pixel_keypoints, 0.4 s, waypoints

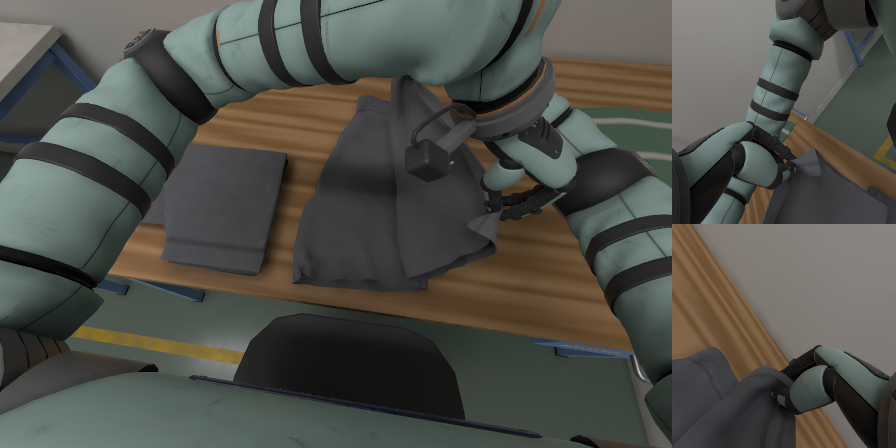R 154 -309 560, 14 29 95, 4 -96 29, 0, tips 15 36 103, 18 49 105, 4 48 105. L 175 -19 293, 6 43 90, -96 -23 17, 0, tips 14 -37 103, 19 -48 106, 3 -44 104. Base. Head 8 55. Camera 1301, -3 -42 -91

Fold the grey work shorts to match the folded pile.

R575190511568282508568271508t502525486i499481491m500491496 L680359558616475535634481534t502475486i497523489m501507496 B500500500
